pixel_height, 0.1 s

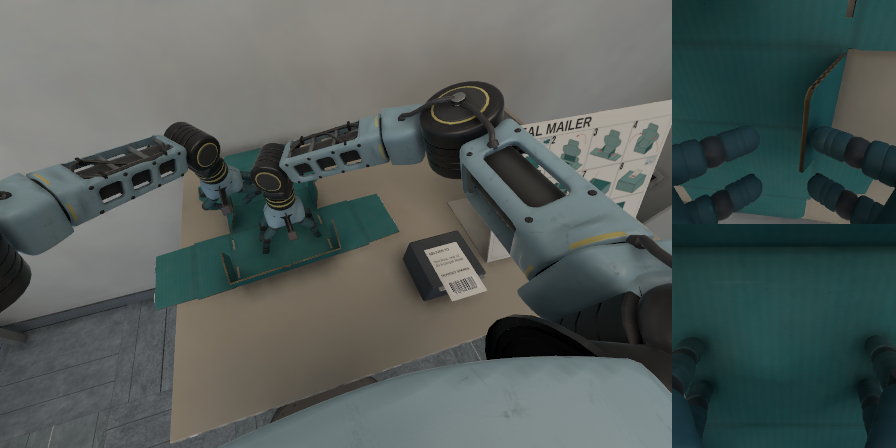R -112 553 360, 0 100 0, -94 0 -35, 112, tips 18 -65 131, 19 65 131, -19 66 131, -19 -65 131. L -248 514 441, 1 96 27, -94 10 -33, 29, tips 19 23 109, 19 -22 108, -19 -22 108, -19 24 109. Base. Head -20 54. Camera 567, 0 81 58, 100 0 0

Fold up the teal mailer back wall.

R290237004499500500487t500503501i500498501m500498501r500504502 L222197046516497516494t500499499i500502500m500502500r500497499 B500500500 E500500
